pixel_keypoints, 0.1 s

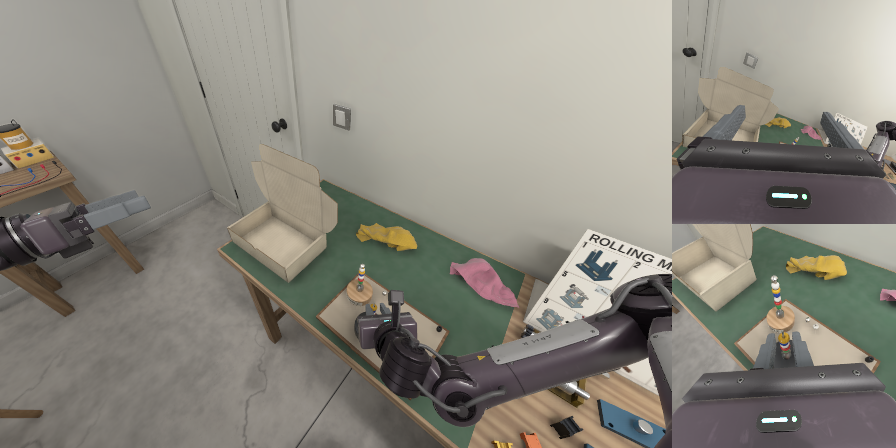R 94 203 613, -7 -10 99, 100 -6 6, 23. L -339 -39 435, 70 -43 57, 68 16 -72, 110. Base. Camera 1539, 0 -73 -68

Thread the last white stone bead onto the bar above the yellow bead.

R563672469537631475555628475 L203512500304470500295459500
